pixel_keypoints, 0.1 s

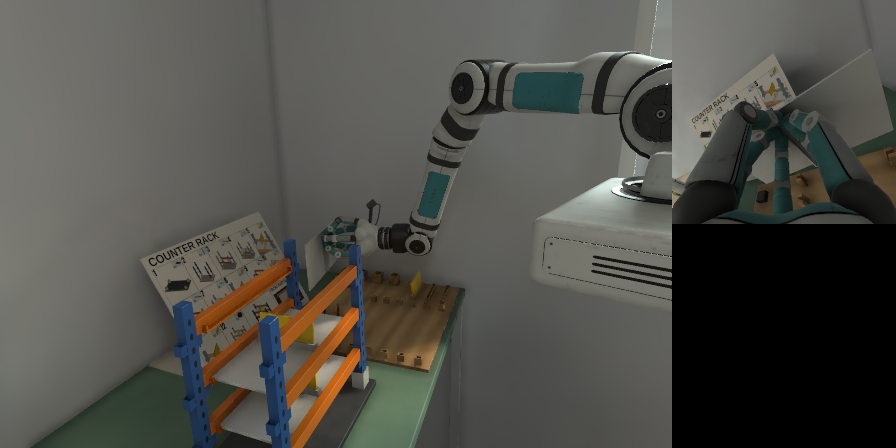R -23 38 1173, -94 1 34, 11 96 28, 14, tips 0 -16 144, 9 -2 146, 10 10 145, -12 10 144, -11 -2 146. Base. Camera 1368, -5 -96 -26

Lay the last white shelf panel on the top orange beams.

R533501467488503452489514450t500513492i473503480m483487486r518490488l525500482 B500500500
